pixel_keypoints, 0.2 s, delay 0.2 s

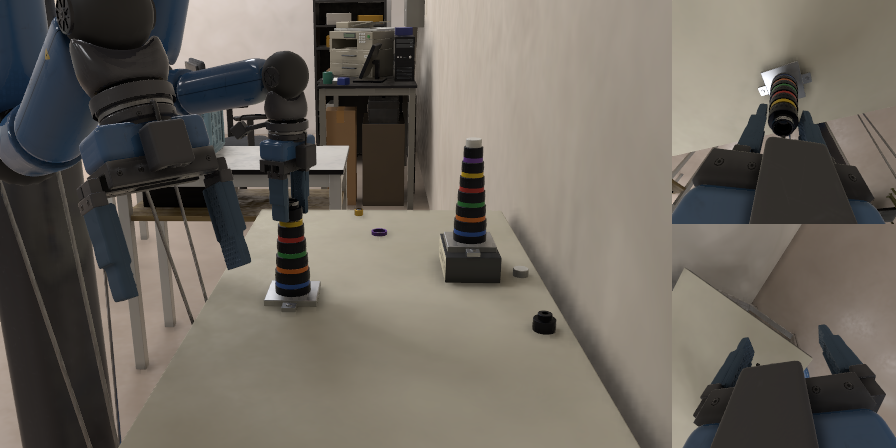R -127 37 570, 29 96 -3, -75 21 -63, 94. L -77 -24 1162, 2 95 30, -52 26 -81, 47. Base. Camera 480, -1 -95 -30

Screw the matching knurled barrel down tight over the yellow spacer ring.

L451373500459485497449469502 B500500500
